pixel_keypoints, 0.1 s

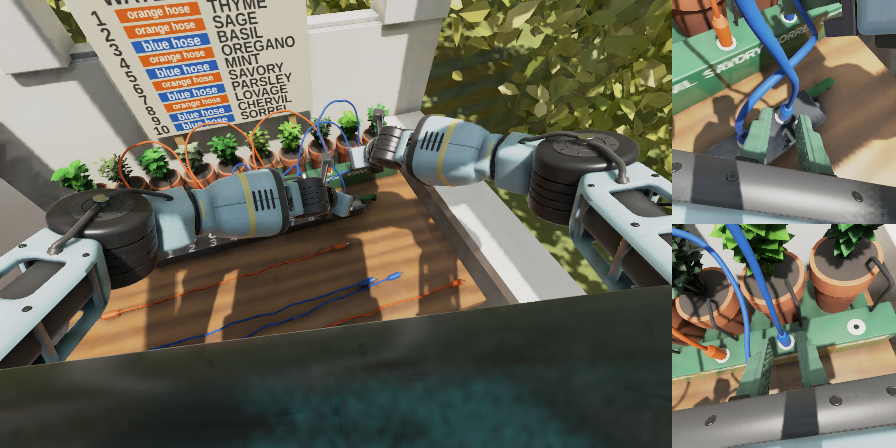R 67 -178 783, -22 -11 97, 95 -25 19, 26. L 13 -66 746, 32 -8 95, 89 37 -27, 26. Base. Camera 618, 0 -60 -80

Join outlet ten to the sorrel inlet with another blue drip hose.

R544374425519390436536384437 L481466446506474456490464456 B500500500
